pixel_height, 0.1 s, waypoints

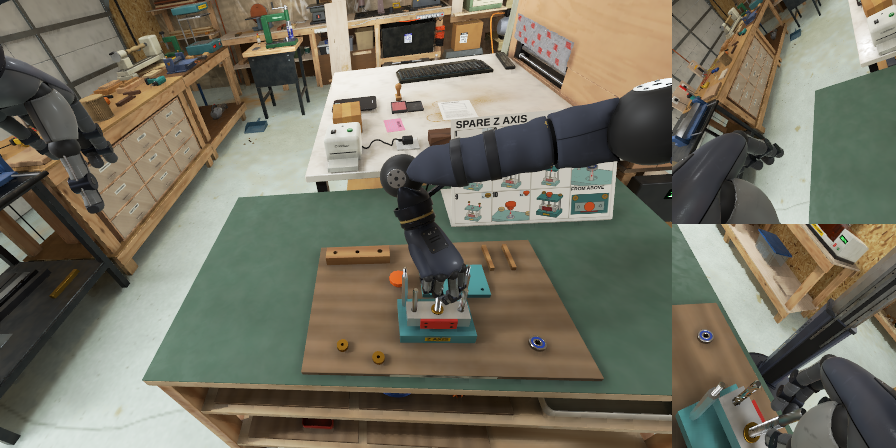R 129 490 366, 0 100 1, 43 1 -90, 16, tips 15 31 125, 24 63 125, 6 62 125, -10 40 66, -21 39 60. L -287 149 300, 0 100 0, 44 0 -90, 96, tips 15 12 123, 21 -106 124, 4 -106 125, -13 -107 122, -28 -104 102. Base. Camera 646, -9 64 76, 99 13 0

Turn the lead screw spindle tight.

R439286157500501500488t500506500i500496500m501495500r500500499l500500499 L096174498 B500500501
